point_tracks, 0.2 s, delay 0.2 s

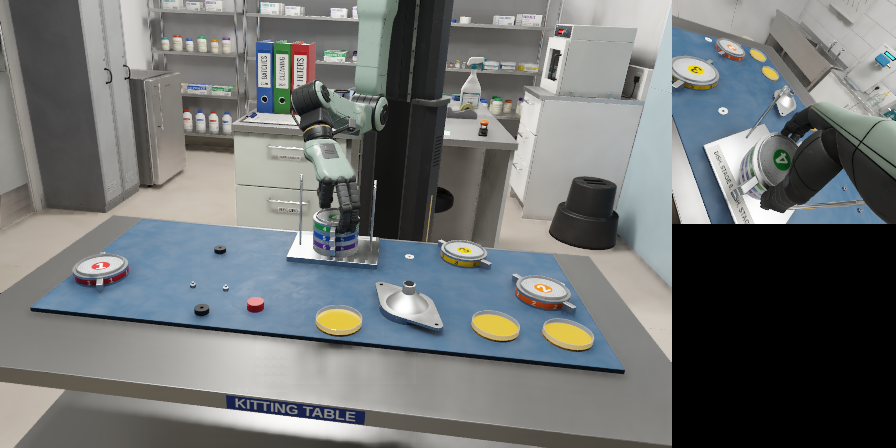R 1 -18 1120, -4 92 38, 39 36 -85, 94, tips 19 -1 149, 31 111 150, 8 112 150, -14 52 67. Base. Camera 510, 4 -92 -38
0: (337.9, 161.3, 1.074)
1: (325.8, 205.9, 1.168)
2: (346.3, 224.3, 1.072)
3: (0.019, -0.001, 0.149)
4: (0.031, 0.111, 0.150)
5: (0.008, 0.112, 0.150)
6: (-0.014, 0.052, 0.067)
base: (0.000, 0.000, 0.000)

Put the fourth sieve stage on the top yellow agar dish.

0: (338.2, 154.0, 1.068)
1: (326.0, 199.2, 1.163)
2: (346.8, 217.6, 1.064)
3: (0.019, -0.002, 0.149)
4: (0.031, 0.114, 0.150)
5: (0.008, 0.114, 0.150)
base: (0.000, 0.000, -0.001)
